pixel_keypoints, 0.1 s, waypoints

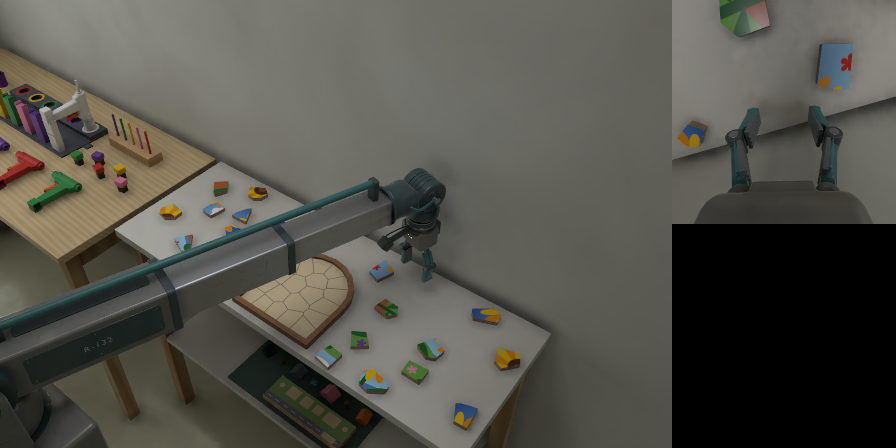R 185 99 1493, 2 75 66, -54 -55 63, 62. Base. Camera 1116, -2 -75 -66

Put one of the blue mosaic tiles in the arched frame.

R572497502571576496567536506 B500500500
